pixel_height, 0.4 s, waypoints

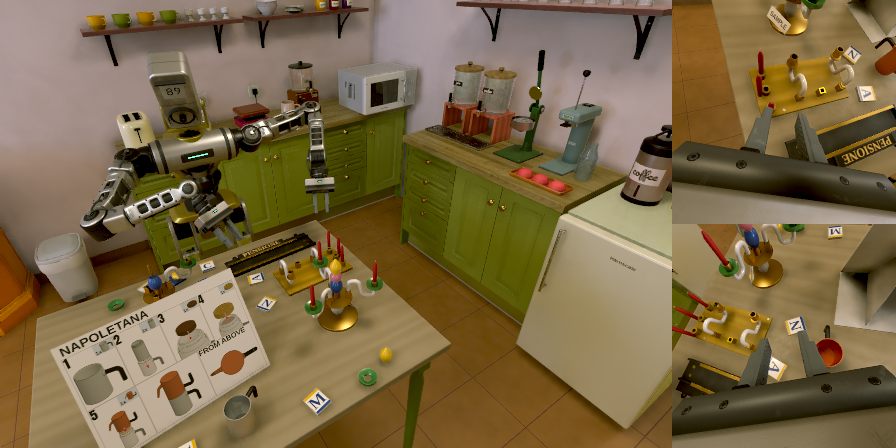R -346 693 976, 61 72 -33, -49 1 -87, 35. L -79 743 1230, 5 74 -67, -100 0 -8, 30. Base. Camera 914, -2 55 84, 100 3 0

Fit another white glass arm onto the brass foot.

R261247169501486500500 L327220114501504500500
